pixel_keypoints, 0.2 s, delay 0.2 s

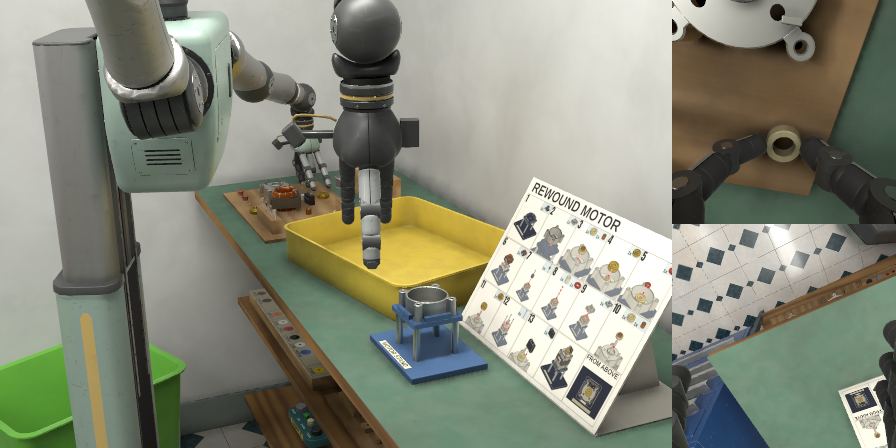R 38 8 1051, 3 95 32, 0 -32 95, 126, tips 0 -75 145, 23 74 147, 0 74 147, -23 74 147. L -86 -123 2529, 3 94 33, -47 -28 84, 21, tips 0 20 145, 23 -98 133, 0 -19 146, -23 -98 133. Base. Camera 1528, -3 -95 -32

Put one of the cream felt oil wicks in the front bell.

L467358500467418498471422503t500495499i500505504m500507498r500507506 B500500500
